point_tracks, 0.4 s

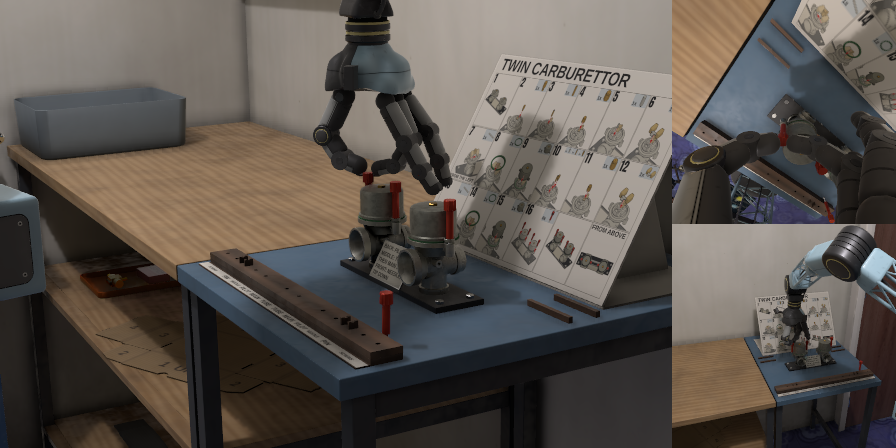R 46 -70 1525, 2 97 25, 90 9 -42, 7, tips 0 -17 158, 30 95 175, 0 13 160, -30 103 174. Base. Camera 1232, -3 -97 -24
0: (367.6, 83.5, 1.495)
1: (359.9, 170.8, 1.531)
2: (377.9, 172.2, 1.520)
3: (0.000, -0.017, 0.158)
4: (0.030, 0.095, 0.175)
5: (0.000, 0.013, 0.160)
6: (-0.030, 0.103, 0.174)
base: (0.000, 0.000, 0.000)

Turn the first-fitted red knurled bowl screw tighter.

0: (365.9, 88.3, 1.495)
1: (364.8, 175.1, 1.533)
2: (370.4, 177.7, 1.515)
3: (0.000, 0.000, 0.147)
5: (0.000, -0.013, 0.142)
6: (-0.030, 0.108, 0.170)
